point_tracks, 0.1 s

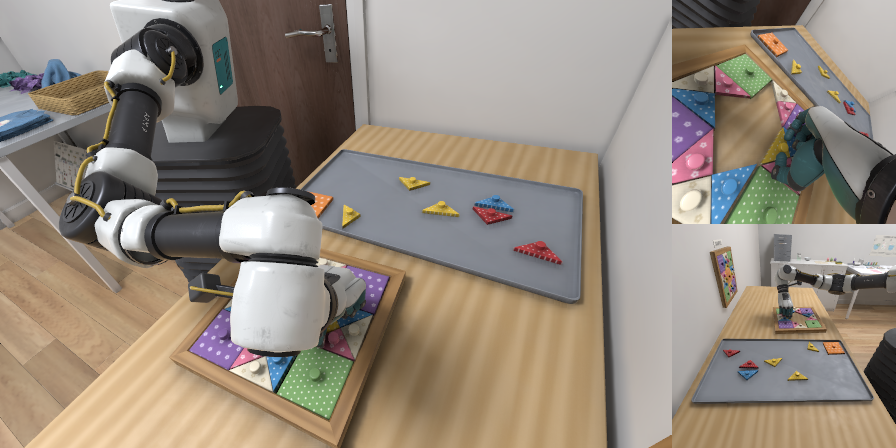R -11 145 476, 11 75 65, 28 -65 70, 11, tips 18 29 107, 17 65 108, 7 43 74, -10 41 66, -21 39 59. Base. Camera 440, -11 -75 -65
0: (315.4, 267.8, 0.397)
1: (324.4, 330.3, 0.465)
2: (330.6, 312.4, 0.486)
3: (0.018, 0.029, 0.107)
4: (0.017, 0.065, 0.108)
5: (0.007, 0.043, 0.074)
6: (-0.010, 0.041, 0.066)
7: (-0.021, 0.039, 0.059)
base: (0.000, 0.000, 0.000)

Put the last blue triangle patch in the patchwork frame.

0: (315.8, 253.1, 0.384)
1: (325.1, 319.7, 0.452)
2: (331.4, 301.7, 0.473)
3: (0.018, 0.028, 0.106)
4: (0.018, 0.064, 0.108)
5: (0.007, 0.044, 0.073)
